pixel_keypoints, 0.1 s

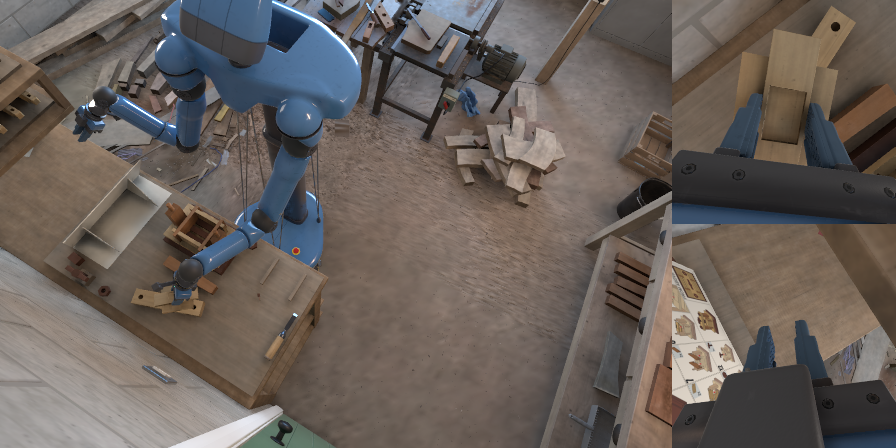R -989 -342 1502, -71 51 48, -58 -81 -1, 24. L -580 260 1407, -50 49 71, -24 -87 44, 44. Base. Camera 2443, 5 -39 -92

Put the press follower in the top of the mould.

R258337500 L345567504338575504336595507 B500500500
